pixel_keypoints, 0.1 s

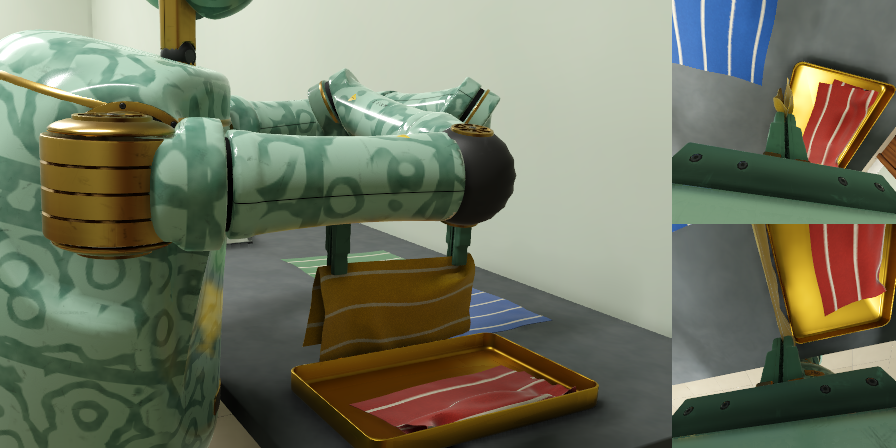R 2 54 957, -3 98 19, 46 18 -87, 2. L 175 46 1046, -4 98 21, 47 20 -86, 2. Base. Camera 400, 3 -98 -20

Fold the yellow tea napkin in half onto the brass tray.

R511437482502568487512576483 L633434486632561486620553490 B500500500
